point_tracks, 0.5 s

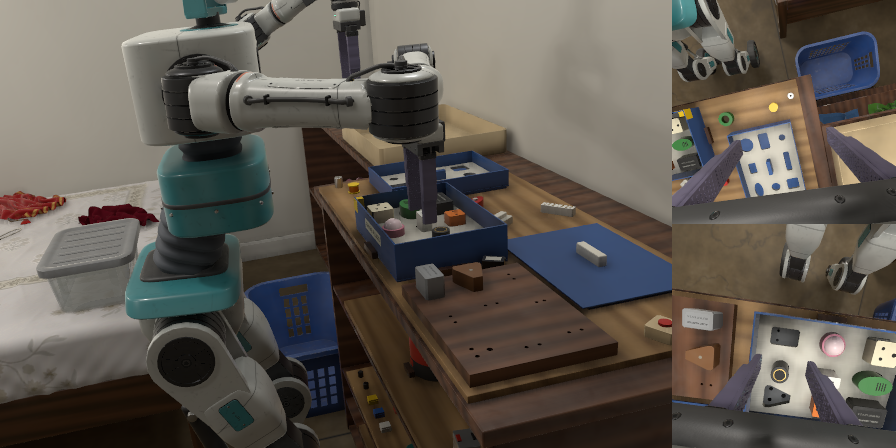R 155 -25 1155, 10 93 35, -21 -33 92, 67. L 37 -354 1572, 10 93 35, -14 -33 93, 128. Base. Camera 510, -10 -93 -35
0: (417.3, 143.9, 1.113)
1: (429.6, 216.6, 1.115)
2: (413.3, 201.7, 1.195)
10: (345.6, 27.4, 1.530)
11: (345.6, 74.8, 1.641)
12: (355.3, 82.1, 1.503)
base: (0.000, 0.000, 0.000)

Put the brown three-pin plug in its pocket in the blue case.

0: (460.0, 167.0, 0.998)
1: (473.7, 248.0, 0.999)
2: (452.3, 229.6, 1.079)
10: (345.6, 27.4, 1.530)
11: (345.6, 74.8, 1.641)
12: (355.3, 82.2, 1.503)
